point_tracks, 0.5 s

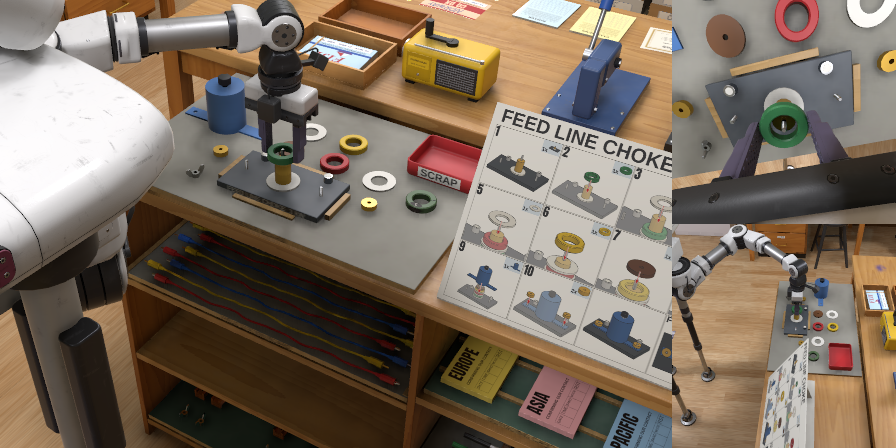R -88 -123 1499, -1 78 62, 86 32 -39, 51. Base. Camera 929, 2 -78 -62
0: (279.9, 84.6, 1.424)
1: (263.9, 142.2, 1.513)
2: (300.0, 154.6, 1.485)
base: (0.000, 0.000, 0.000)

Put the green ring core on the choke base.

0: (279.9, 89.4, 1.429)
1: (267.0, 147.5, 1.516)
2: (296.9, 157.9, 1.493)
